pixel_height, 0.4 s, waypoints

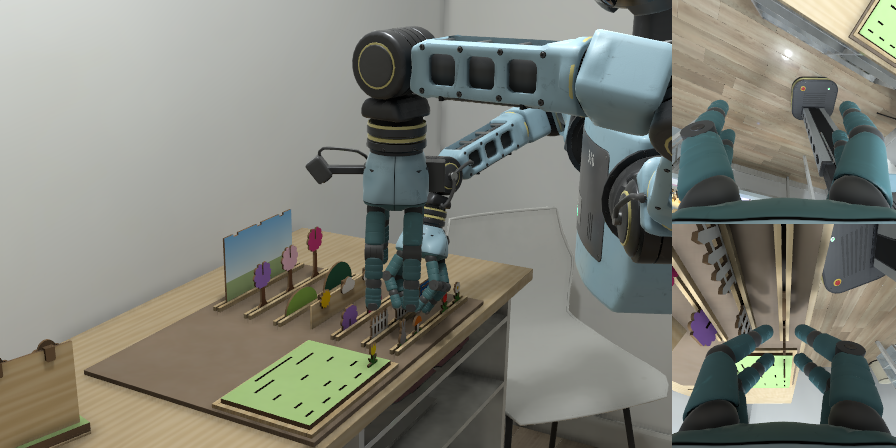R 124 597 1465, -20 92 -33, 86 0 -52, 21, tips 18 -19 131, 19 19 131, -19 19 131, -19 -19 131. L 60 341 916, 0 100 0, 11 0 99, 112, tips 19 66 131, 19 -66 131, -19 -66 131, -19 66 131. Base. Camera 676, 0 30 95, 100 1 0

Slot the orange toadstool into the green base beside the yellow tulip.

R412304074501500500499t500500500i500501500m500500500r500500500 L393274335500500500500 B500500500
